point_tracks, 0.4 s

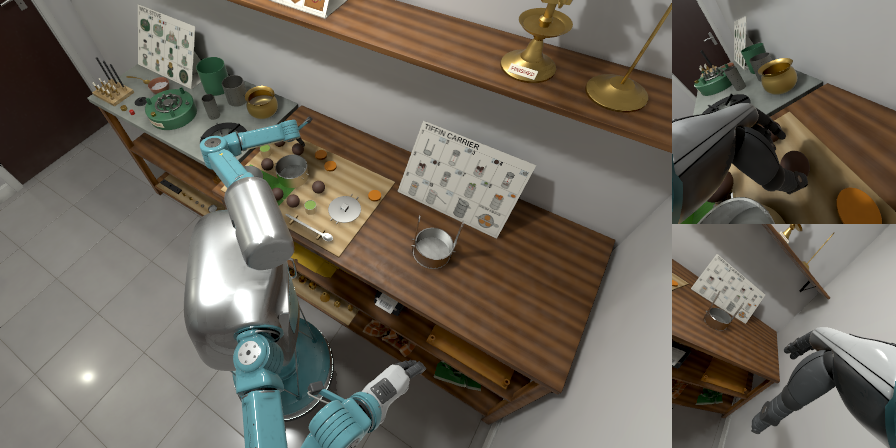R 121 334 829, 26 41 88, 76 -64 7, 96, tips 15 -12 123, 21 106 124, 4 106 125. L -168 -357 1704, 36 28 89, 72 53 -45, 41, tips 15 -8 124, 15 -85 125, 6 -44 74. Base. Camera 1296, -5 -56 -83
0: (384.9, 380.6, 0.723)
1: (372.4, 403.2, 0.824)
2: (414.4, 365.3, 0.833)
3: (0.015, -0.012, 0.123)
4: (0.021, 0.106, 0.124)
5: (0.004, 0.106, 0.125)
10: (282.2, 125.0, 1.598)
11: (300.4, 142.3, 1.690)
12: (290.7, 136.1, 1.718)
13: (0.015, -0.008, 0.124)
14: (0.015, -0.085, 0.125)
15: (0.006, -0.044, 0.074)
base: (0.000, 0.000, 0.000)

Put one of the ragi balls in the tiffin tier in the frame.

0: (384.8, 380.8, 0.723)
1: (372.4, 403.3, 0.824)
2: (414.4, 365.5, 0.833)
10: (281.7, 125.0, 1.598)
11: (299.9, 142.1, 1.692)
12: (290.1, 135.9, 1.719)
14: (0.015, -0.086, 0.125)
